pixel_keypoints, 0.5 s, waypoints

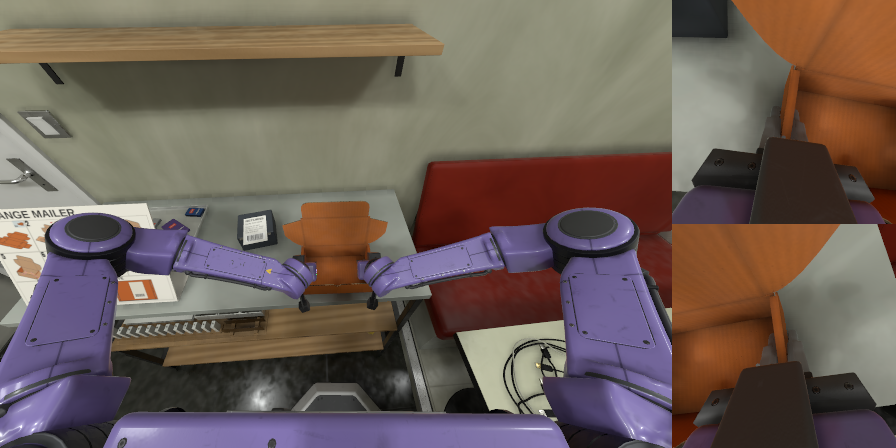R 106 130 726, -2 4 100, 100 -3 2, 14. L -104 140 723, -2 7 100, 100 -3 2, 13. Base. Camera 662, 0 -65 -76

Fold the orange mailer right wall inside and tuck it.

R538570518527562515535561515 L461573509470564507463565508 B501500500
